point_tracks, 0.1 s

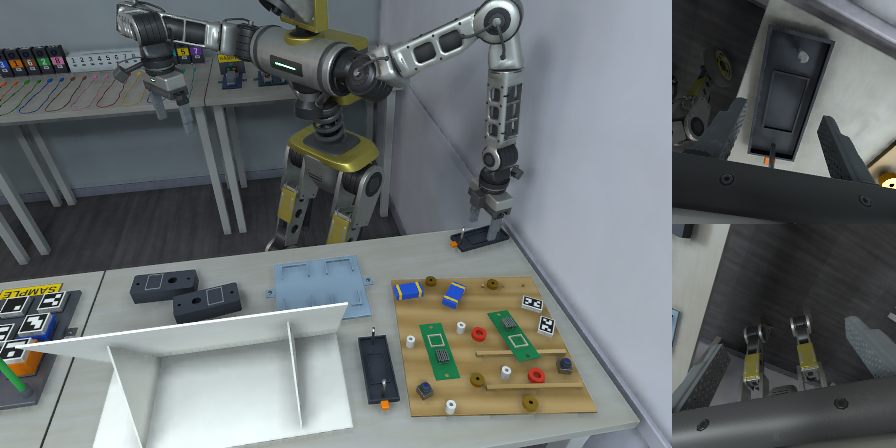R -386 -247 1048, 2 77 63, -74 -41 53, 110. L 378 6 1129, 3 77 64, 33 59 -73, 68. Base. Camera 772, -2 -77 -63
0: (160.1, 70.1, 0.972)
1: (189.4, 127.9, 1.013)
2: (159.6, 112.4, 1.082)
10: (491.0, 187.0, 1.052)
11: (491.8, 235.8, 1.097)
12: (472.1, 215.3, 1.161)
base: (0.000, 0.000, 0.000)

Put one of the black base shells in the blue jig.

0: (160.2, 69.9, 0.972)
1: (189.5, 127.8, 1.013)
2: (159.7, 112.3, 1.082)
10: (489.1, 194.4, 1.067)
11: (490.0, 242.3, 1.110)
12: (470.7, 221.8, 1.175)
